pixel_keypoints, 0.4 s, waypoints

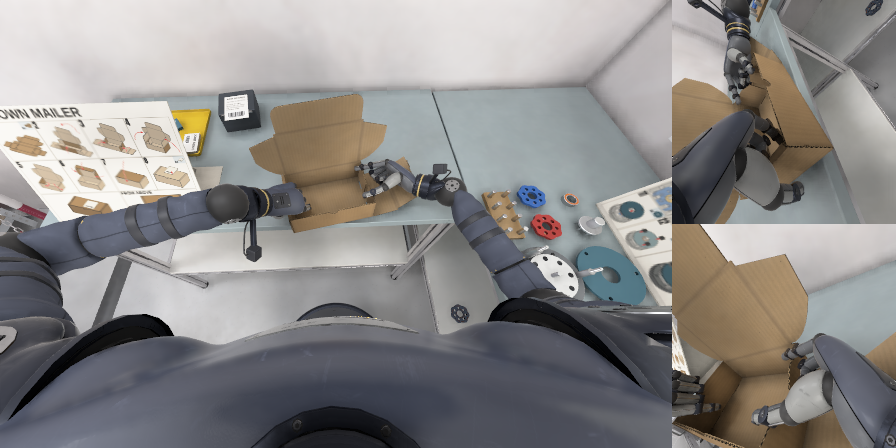R 79 -117 654, -92 32 21, -22 -89 39, 52, tips 26 3 126, 21 96 127, 7 45 65, -10 41 58, -22 41 53. L -119 -37 637, -12 5 99, -96 23 -13, 35, tips 15 -11 124, 15 -79 125, 6 -44 62, -10 -41 63, -22 -40 57. Base. Head -2 64. Camera 1450, 0 -44 -90

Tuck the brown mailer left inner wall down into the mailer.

R567418519529456520523428516t489499500i495497500m500500500r500500500l500500500 L451476535443487528466479530t500500500i500499500m499497526r500500503l501500502 B500500500
